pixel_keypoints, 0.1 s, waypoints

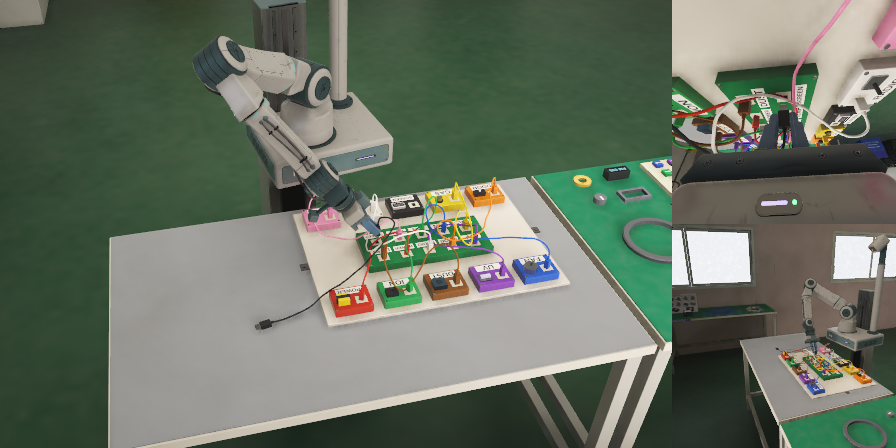R 96 10 1865, 59 53 60, -24 -60 76, 15. Base. Camera 1241, 0 -79 -62

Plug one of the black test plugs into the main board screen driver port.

R510467500538509503536502497 B501500500
